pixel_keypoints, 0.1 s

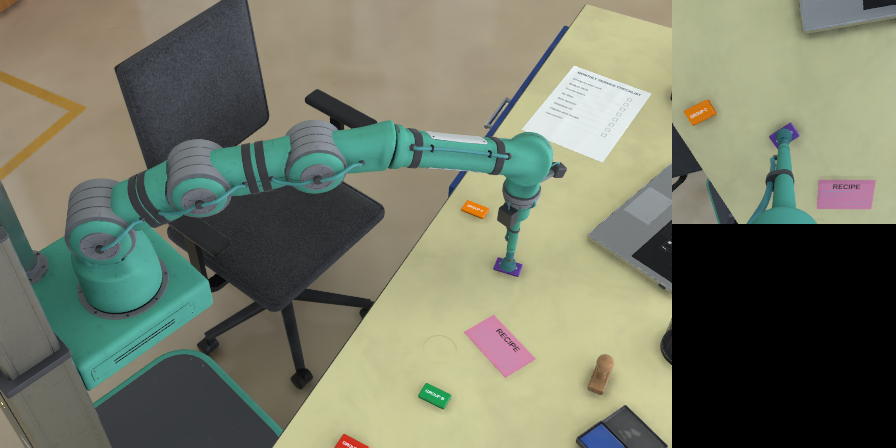R 352 88 1800, 3 67 74, 68 53 -51, 40. Camera 2207, -3 -67 -74

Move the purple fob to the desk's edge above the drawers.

R676506500665560495673568506
